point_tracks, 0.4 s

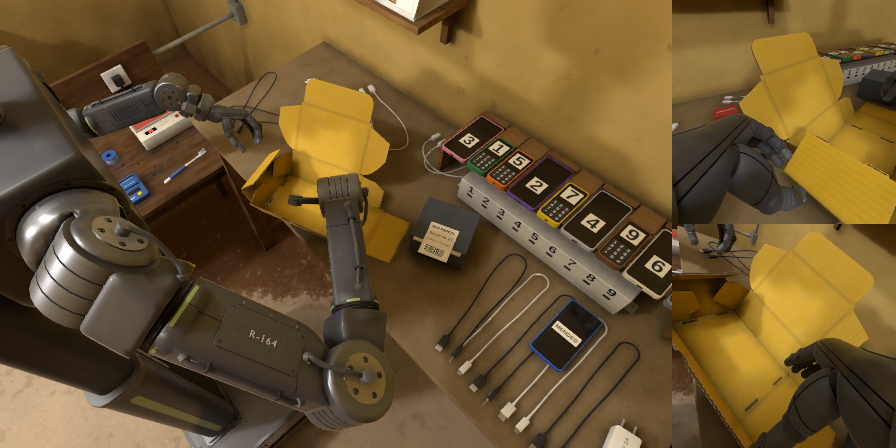R -3 -27 860, -9 56 82, 18 -80 57, 81, tips 13 -11 103, 18 89 104, 3 90 105, -11 90 102, -23 88 86. L -208 -192 982, 40 84 36, -83 50 -25, 30, tips 13 -18 105, 18 -60 105, 3 -61 106, -10 -61 102, -23 -63 92. Base. Camera 1668, -9 -54 -84
0: (338.9, 172.3, 0.762)
1: (329.0, 229.3, 0.832)
2: (337.7, 192.0, 0.889)
3: (0.013, -0.011, 0.103)
4: (0.018, 0.089, 0.104)
5: (0.003, 0.090, 0.105)
6: (-0.011, 0.090, 0.102)
7: (-0.023, 0.088, 0.086)
10: (223.8, 95.8, 0.938)
11: (239.6, 148.0, 0.976)
12: (257.8, 138.6, 0.988)
13: (0.013, -0.018, 0.105)
14: (0.018, -0.060, 0.105)
15: (0.003, -0.061, 0.106)
16: (-0.010, -0.061, 0.102)
17: (-0.023, -0.063, 0.092)
base: (0.000, 0.000, 0.000)

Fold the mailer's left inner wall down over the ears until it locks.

0: (394.1, 170.8, 0.773)
1: (377.8, 228.1, 0.839)
2: (389.1, 193.8, 0.899)
4: (0.018, 0.090, 0.104)
10: (238.3, 85.3, 0.903)
11: (236.3, 140.5, 0.946)
12: (257.6, 137.4, 0.960)
14: (0.018, -0.061, 0.105)
